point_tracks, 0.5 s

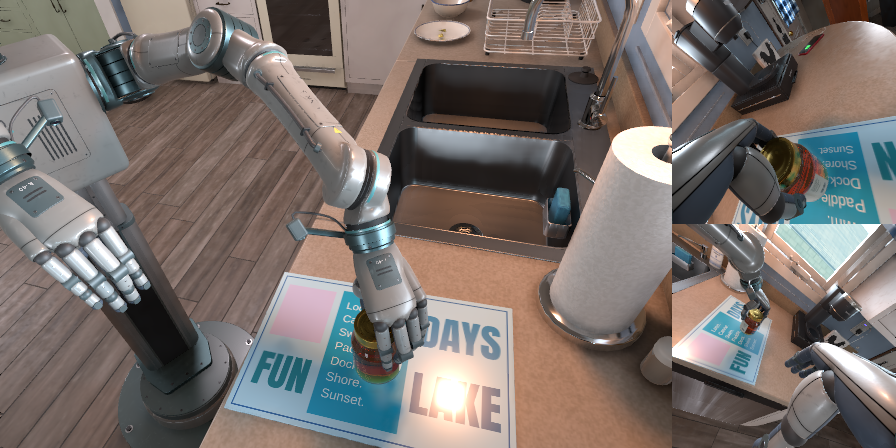R -271 53 508, 8 72 69, 84 32 -43, 93, tips 15 -10 122, 21 103 119, 4 105 123, -13 105 119, -28 101 98. L 60 154 588, 7 72 69, -34 -64 69, 59, tips 15 -12 123, 21 -87 123, 4 -84 123, -12 -79 120, -28 -80 106. Camera 608, -8 -72 -69
0: (53.0, 188.7, 0.426)
1: (78.5, 250.7, 0.532)
2: (137.3, 285.4, 0.484)
3: (0.015, -0.010, 0.122)
4: (0.021, 0.103, 0.119)
5: (0.004, 0.105, 0.123)
6: (-0.013, 0.105, 0.119)
7: (-0.028, 0.101, 0.098)
10: (378.2, 280.6, 0.504)
11: (367.3, 312.5, 0.615)
12: (390.8, 359.8, 0.560)
13: (0.015, -0.012, 0.123)
14: (0.021, -0.087, 0.123)
15: (0.004, -0.084, 0.123)
16: (-0.012, -0.079, 0.120)
17: (-0.028, -0.080, 0.106)

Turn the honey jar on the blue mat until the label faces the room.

0: (51.9, 188.5, 0.426)
1: (77.7, 250.6, 0.533)
2: (136.5, 285.2, 0.484)
10: (378.3, 277.4, 0.504)
11: (357.7, 324.0, 0.600)
12: (401.0, 341.4, 0.575)
13: (0.019, -0.053, 0.108)
14: (0.020, -0.061, 0.121)
15: (0.005, -0.069, 0.120)
